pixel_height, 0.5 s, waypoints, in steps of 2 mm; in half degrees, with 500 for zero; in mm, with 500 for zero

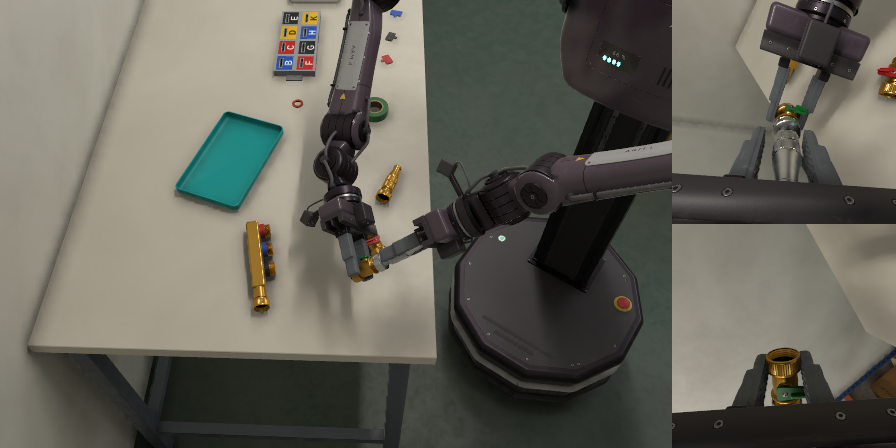R 4 973 574, 19 16 -97, 55 80 24, 31. L 62 926 579, -80 59 -9, 49 74 45, 37. Camera 1902, -3 82 57, 100 4 0

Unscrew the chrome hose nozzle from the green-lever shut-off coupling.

R359270465500500500469 L394253488500500500463
